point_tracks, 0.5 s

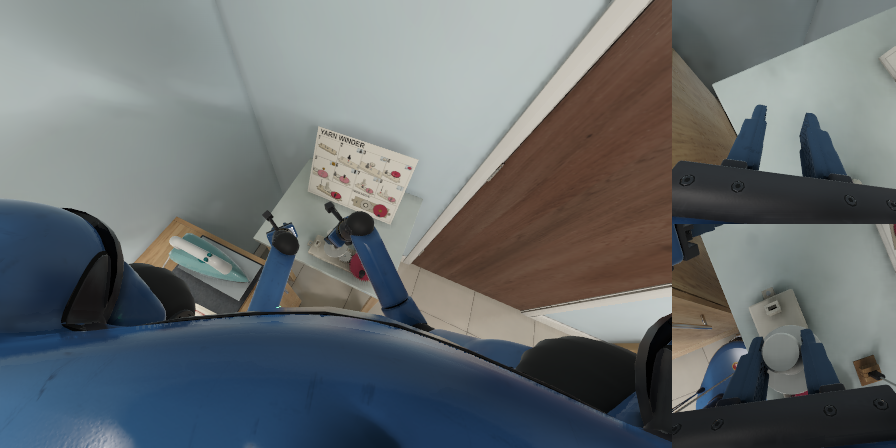R -14 43 814, -34 18 92, 62 -69 36, 35. L -216 19 882, -30 -19 93, 90 -39 21, 36. Base. Head 9 62. Camera 905, 0 -47 -88
0: (343.9, 230.0, 0.704)
1: (326.3, 240.6, 0.804)
2: (335.9, 229.7, 0.824)
10: (281.8, 235.4, 0.770)
11: (285.9, 224.9, 0.888)
12: (272.1, 230.7, 0.876)
base: (0.000, 0.000, 0.000)
head: (0.162, 1.084)

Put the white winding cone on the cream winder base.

0: (342.6, 231.5, 0.716)
1: (328.2, 238.3, 0.823)
2: (331.7, 234.3, 0.830)
10: (281.9, 235.5, 0.770)
11: (286.0, 225.0, 0.887)
12: (272.2, 230.8, 0.876)
head: (0.160, 1.084)
